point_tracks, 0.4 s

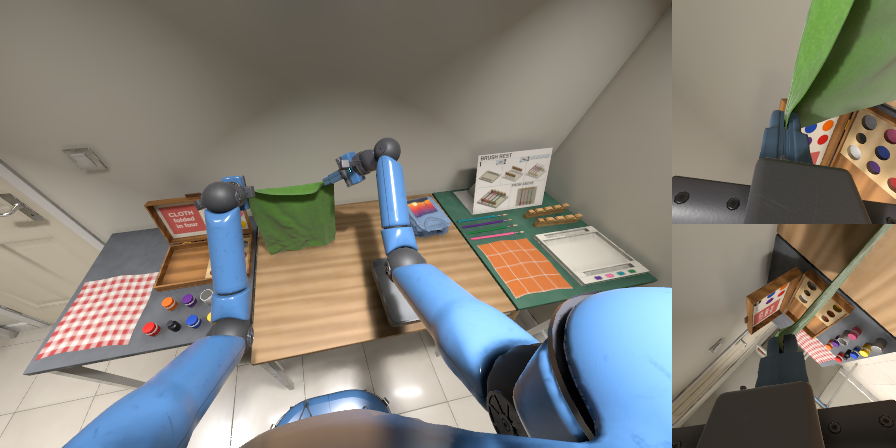R -27 -148 763, -76 25 60, 42 89 16, 2. L -294 -106 725, -15 -21 97, 10 97 23, 2. Base. Camera 845, 0 -68 -74
0: (355.9, 165.5, 0.691)
1: (325.7, 176.7, 0.761)
2: (328.5, 182.6, 0.764)
10: (233.4, 193.3, 0.609)
11: (244.8, 193.6, 0.727)
12: (243.4, 186.8, 0.722)
base: (0.000, 0.000, 0.000)

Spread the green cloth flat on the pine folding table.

0: (355.9, 165.5, 0.691)
1: (325.9, 176.9, 0.761)
2: (328.4, 182.3, 0.764)
10: (233.4, 193.3, 0.609)
11: (244.7, 193.3, 0.727)
12: (243.5, 187.0, 0.723)
